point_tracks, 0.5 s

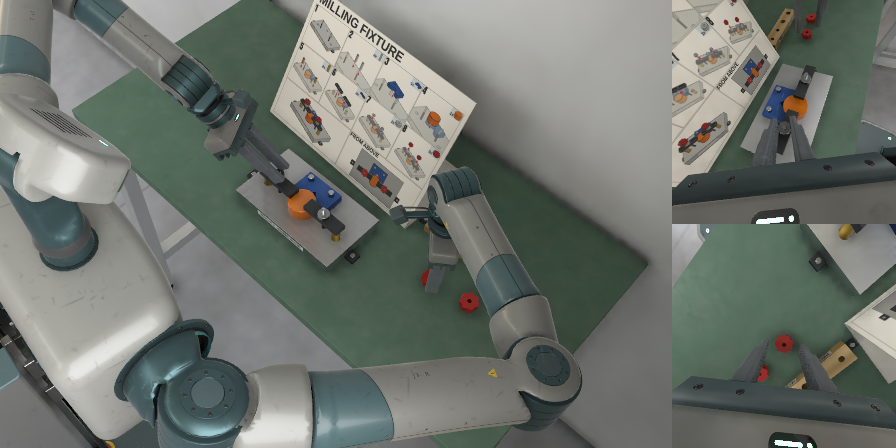R 183 89 1408, -2 54 84, 11 -83 54, 57. L -112 -105 1467, 58 56 59, -25 81 -53, 22. Camera 2124, 2 -54 -84
0: (441.3, 236.8, 1.307)
1: (431.3, 288.1, 1.387)
2: (433.1, 252.8, 1.429)
10: (238.0, 130.8, 1.396)
11: (274.8, 178.0, 1.456)
12: (281.0, 161.6, 1.478)

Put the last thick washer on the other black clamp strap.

10: (238.4, 135.0, 1.406)
11: (276.5, 177.4, 1.472)
12: (279.5, 169.5, 1.482)
